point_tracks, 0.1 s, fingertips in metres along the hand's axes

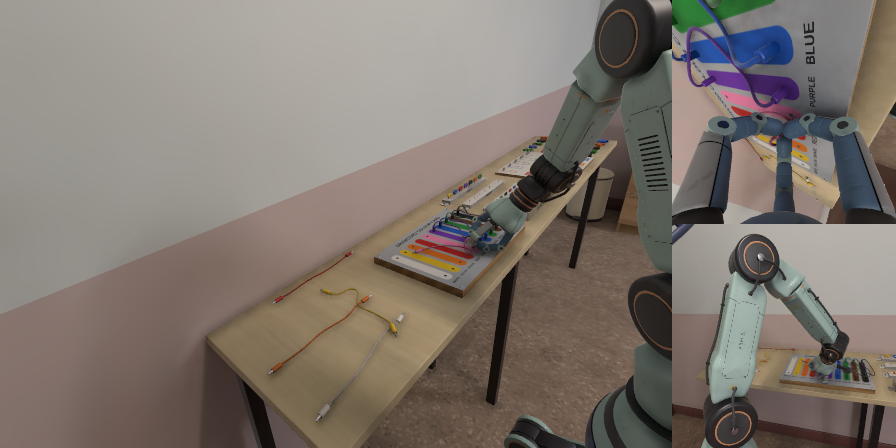R 357 53 883, -49 67 56, 7 67 -74, 4, tips 0 -10 133, 7 4 131, -11 6 133. Base. Camera 495, -9 -90 -42
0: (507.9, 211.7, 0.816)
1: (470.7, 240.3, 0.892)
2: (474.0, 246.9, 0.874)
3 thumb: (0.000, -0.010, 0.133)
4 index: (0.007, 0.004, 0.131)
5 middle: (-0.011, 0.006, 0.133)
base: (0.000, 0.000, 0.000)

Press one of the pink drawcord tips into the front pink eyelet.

0: (507.9, 211.8, 0.817)
1: (470.9, 241.0, 0.891)
2: (473.7, 246.5, 0.876)
3 thumb: (0.000, 0.000, 0.125)
4 index: (0.005, 0.002, 0.131)
5 middle: (0.000, -0.001, 0.123)
